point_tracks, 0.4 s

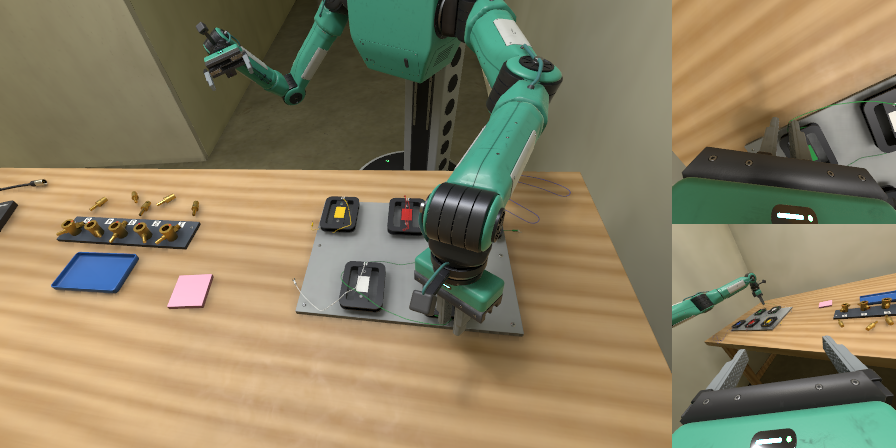R -307 -429 989, 37 76 -54, -90 43 -2, 110. L 181 152 526, 16 77 62, -62 -41 67, 16. Camera 586, -13 -66 -74
0: (222.4, 56.3, 1.054)
1: (250.4, 67.1, 0.990)
2: (209.9, 85.6, 0.987)
10: (456.2, 267.1, 0.452)
11: (441.5, 313.5, 0.538)
12: (461.2, 327.5, 0.514)

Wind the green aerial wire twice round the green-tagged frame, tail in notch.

0: (222.4, 56.4, 1.054)
1: (250.3, 67.2, 0.990)
2: (209.9, 85.7, 0.988)
10: (400.7, 239.6, 0.478)
11: (396.8, 288.6, 0.563)
12: (399.8, 305.6, 0.534)
